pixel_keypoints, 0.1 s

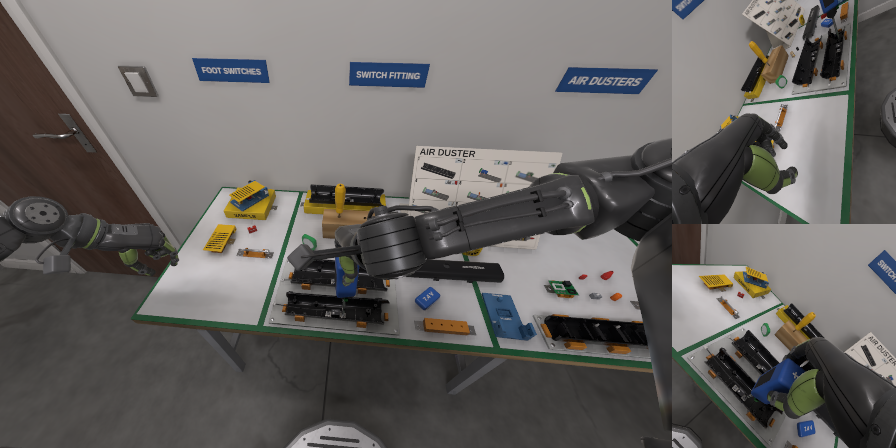R 20 89 493, -4 70 71, -19 -71 68, 35, tips 19 22 124, 20 73 126, 3 72 126, -13 65 122, -28 88 110. L -409 99 588, -1 71 70, -82 40 -41, 18, tips 15 -24 124, 15 -70 125, 6 -43 74, -10 -40 66, -22 -39 60. Base. Camera 631, 0 -71 -70

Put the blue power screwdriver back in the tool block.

R514501495511577507507552486t497542482i500472491m501486495r501494498l500501500 L298509500315568498337555503t500501500i500500500m500500500r500500500l500500500 B500500500
